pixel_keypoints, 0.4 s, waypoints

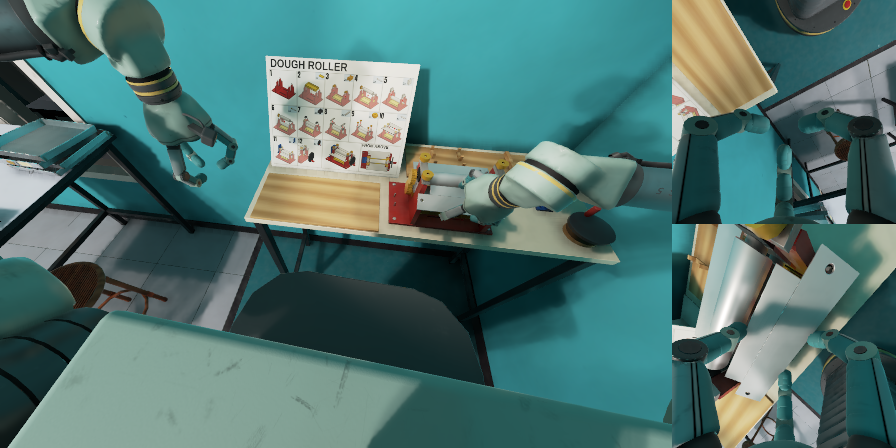R 300 -39 534, 6 10 99, -12 99 -9, 70, tips 0 -54 146, 31 20 146, -33 21 146. L -257 -107 456, 1 56 83, -13 82 -56, 35, tips 0 26 133, 22 -13 132, -22 -13 133. Base. Camera 513, 0 -57 -82

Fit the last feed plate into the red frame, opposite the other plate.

R654458505624453503623498504t500518498i498487498m501489499 L339335501368435496381404504t500500500i500500500m501500500 B500500500
